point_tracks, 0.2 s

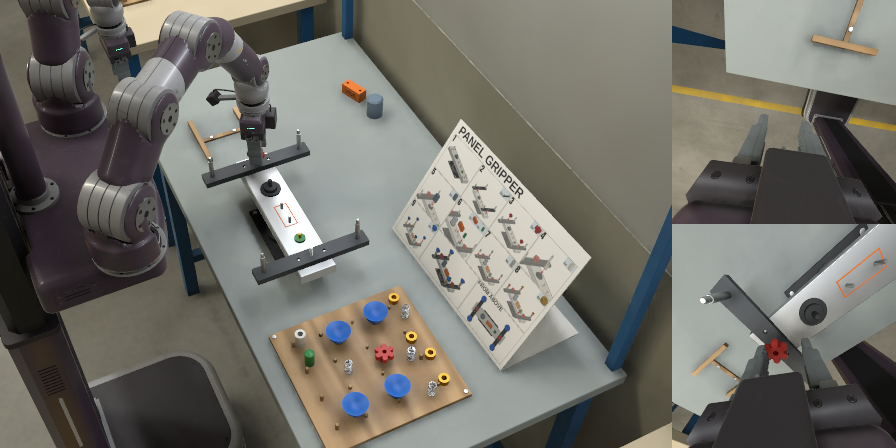R -172 -162 1914, 1 67 74, -7 74 -67, 48. L -501 -347 2032, 0 67 74, 44 67 -60, 45. Base. Camera 1448, 0 -67 -74
0: (252.7, 107.6, 1.825)
1: (258.9, 139.2, 1.937)
2: (254.8, 160.2, 1.892)
10: (111.0, 31.8, 1.943)
11: (124.9, 82.4, 2.013)
12: (116.9, 66.8, 2.052)
base: (0.000, 0.000, 0.000)

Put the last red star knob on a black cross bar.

0: (258.9, 114.7, 1.807)
1: (262.3, 145.6, 1.920)
2: (263.3, 168.0, 1.873)
10: (111.0, 31.9, 1.943)
11: (124.9, 82.5, 2.013)
12: (117.0, 66.8, 2.051)
